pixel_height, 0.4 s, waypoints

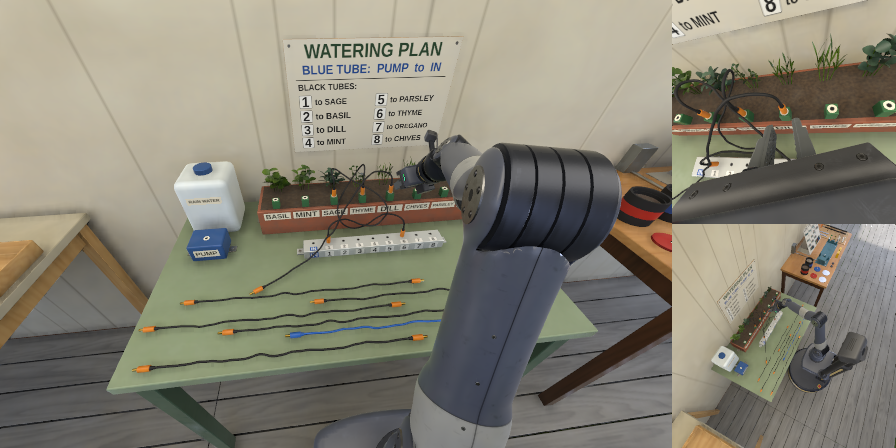R 193 420 651, -24 72 65, 94 0 34, 25. Base. Head -6 41. Camera 609, 0 66 75, 100 0 0

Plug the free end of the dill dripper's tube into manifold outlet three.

R417189228472524493500 B500500500
